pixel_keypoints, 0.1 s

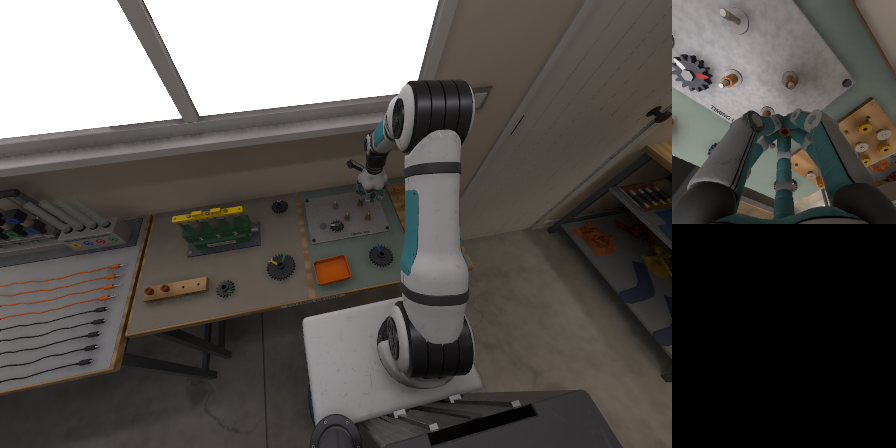R 130 -104 995, 0 56 83, 100 0 0, 11, tips 0 -11 147, 12 -4 146, 8 12 146, -8 12 147, -12 -4 146. Base. Head -12 56. Camera 854, 0 -56 -83

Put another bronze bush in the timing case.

R522424503516457504521457504t500514492i484505489m487486489r512484488l518505488 E499500
